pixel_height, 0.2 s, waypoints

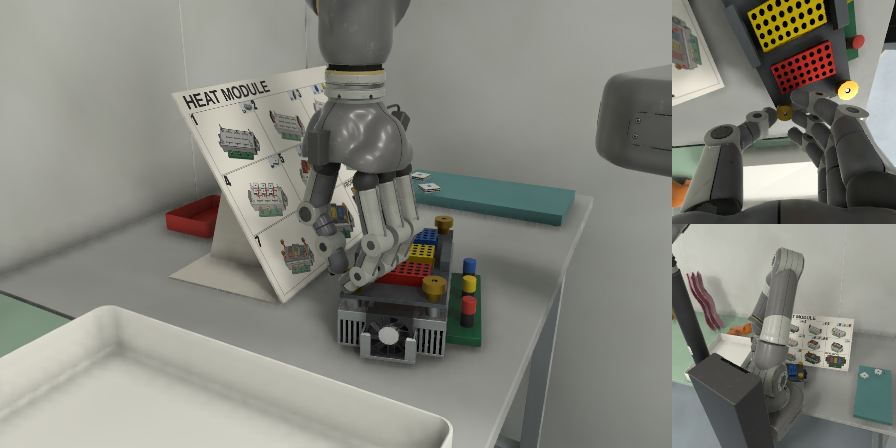R 18 257 569, 0 100 0, 78 0 -62, 18, tips 0 -21 177, 30 17 178, 0 20 179, -30 17 178. Base. Camera 361, 0 35 94, 100 0 0

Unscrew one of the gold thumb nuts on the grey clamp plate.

R352257105501475500484t500503498i500500500m500493498r500500500 B500500500
